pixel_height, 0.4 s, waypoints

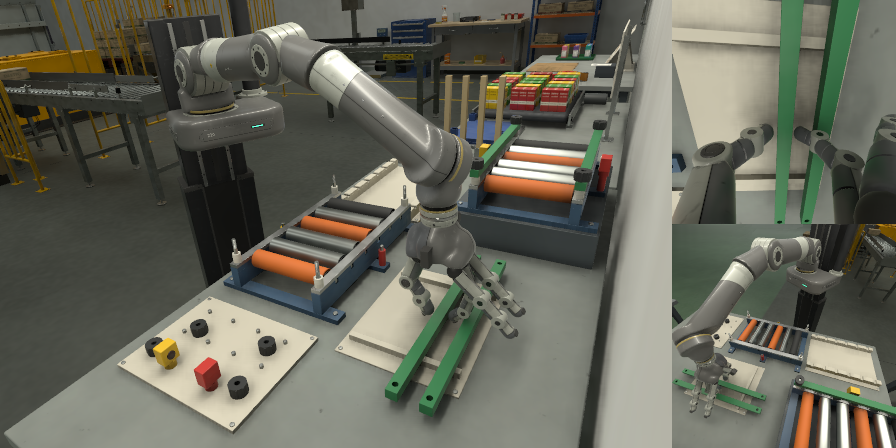R 150 506 633, 5 100 -3, 84 -5 -54, 27, tips 0 -26 176, 30 123 159, 0 24 178, -30 124 157. Base. Camera 538, -4 45 89, 100 8 0

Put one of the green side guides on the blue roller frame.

R440307033500498500491t500505500i500502498m500495500r500499501
